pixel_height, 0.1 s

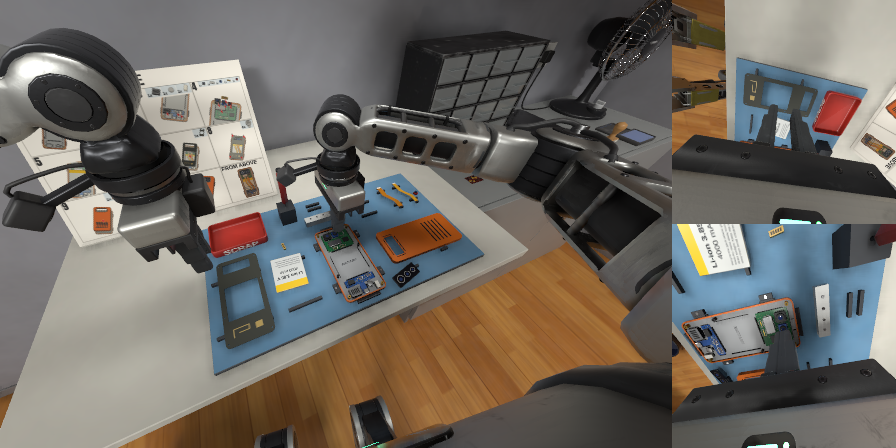R 3 364 332, 0 100 0, -41 0 91, 0. L -183 271 191, 0 100 0, -40 0 92, 19. Base. Head -15 47. Camera 410, 0 74 68, 100 0 0

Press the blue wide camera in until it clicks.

R335226040500500500501 L200255139 B500500500 E499500
